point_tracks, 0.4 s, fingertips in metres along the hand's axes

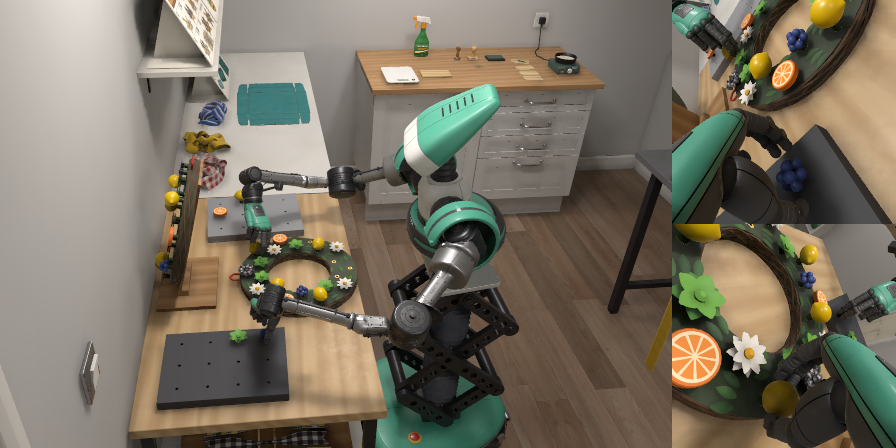R -250 71 2056, -26 88 40, 54 48 -69, 32, tips 15 23 124, 23 69 126, 6 70 125, -10 43 56, -22 42 51. L -183 285 1752, -21 82 53, 6 55 -83, 53, tips 15 -13 125, 24 -80 125, 7 -81 125, -10 -40 66, -22 -39 60. Base. Camera 1271, 2 -83 -56
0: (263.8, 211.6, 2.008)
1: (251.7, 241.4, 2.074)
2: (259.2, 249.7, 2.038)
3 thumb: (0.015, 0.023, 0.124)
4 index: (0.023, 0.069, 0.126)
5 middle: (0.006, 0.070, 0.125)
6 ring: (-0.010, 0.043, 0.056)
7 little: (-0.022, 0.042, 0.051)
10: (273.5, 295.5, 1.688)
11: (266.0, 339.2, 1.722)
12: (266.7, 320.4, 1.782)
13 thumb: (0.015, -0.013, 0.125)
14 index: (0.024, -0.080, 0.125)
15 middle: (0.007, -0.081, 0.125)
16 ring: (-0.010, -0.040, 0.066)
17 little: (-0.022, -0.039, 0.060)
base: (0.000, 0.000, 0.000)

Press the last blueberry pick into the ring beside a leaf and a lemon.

0: (263.6, 210.7, 2.007)
1: (251.5, 240.1, 2.074)
2: (259.5, 249.0, 2.036)
3 thumb: (0.015, 0.021, 0.124)
4 index: (0.024, 0.071, 0.126)
5 middle: (0.006, 0.072, 0.125)
7 little: (-0.021, 0.042, 0.051)
10: (273.3, 295.9, 1.690)
11: (266.1, 334.8, 1.739)
12: (266.4, 325.5, 1.769)
13 thumb: (0.015, -0.030, 0.125)
14 index: (0.024, -0.064, 0.125)
15 middle: (0.007, -0.064, 0.125)
16 ring: (-0.010, -0.040, 0.065)
17 little: (-0.021, -0.039, 0.059)
